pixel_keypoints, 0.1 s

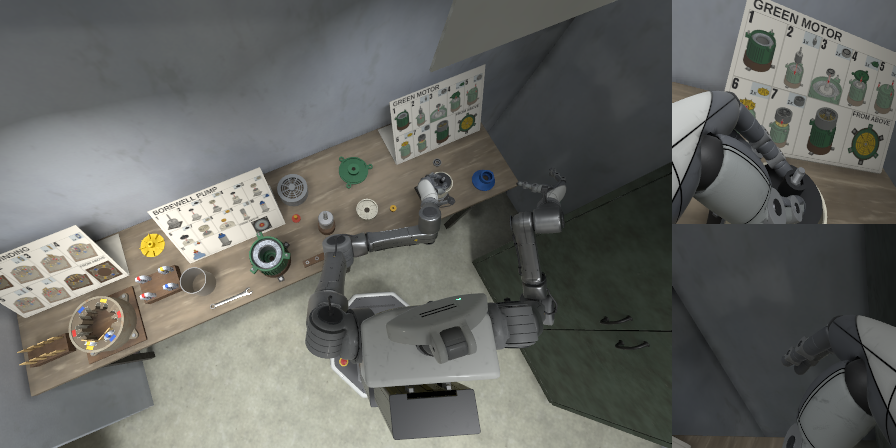R 701 -162 1237, -21 -53 82, 96 -27 7, 104, tips 9 -10 133, 25 111 135, 7 112 136, -11 43 71. L 409 -168 1376, 69 -28 67, 56 79 -24, 9, tips 16 -33 134, 17 -68 135, 7 -48 68, -11 -47 60. Base. Camera 1436, -1 -28 -96

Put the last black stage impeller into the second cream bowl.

R706438516666425513696407515t500500500i500501500m500500500r500500500 L585445492605441492598430494t499506500i500494500m500500500r500500501 B500500500
